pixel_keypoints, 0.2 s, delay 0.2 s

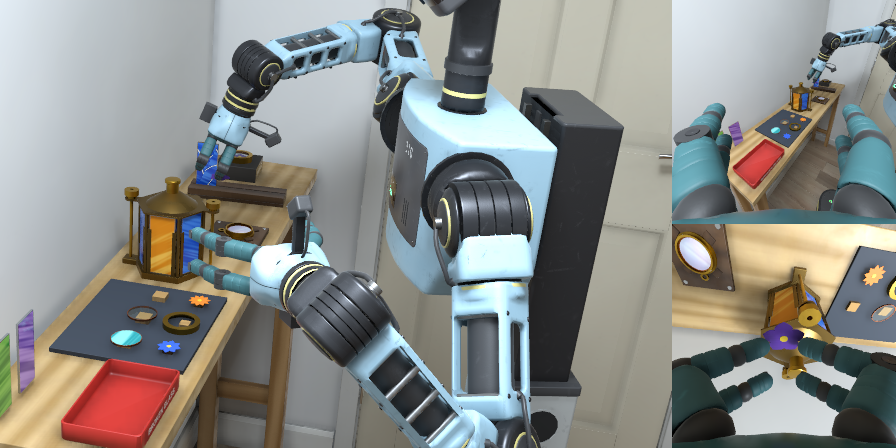R -229 -86 1698, -44 83 35, -1 39 -92, 22, tips 19 -19 109, 19 19 109, -19 19 108, -19 -18 108. L -92 27 1081, -45 -28 85, 89 -6 45, 112, tips 19 66 131, 19 -66 131, -19 -66 131, -19 66 131. Base. Camera 1632, 10 -92 -38

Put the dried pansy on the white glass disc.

R416365569391442563390452567t500501499i500498499m500500500r500500500 L461587499470529500362541499 B500500500
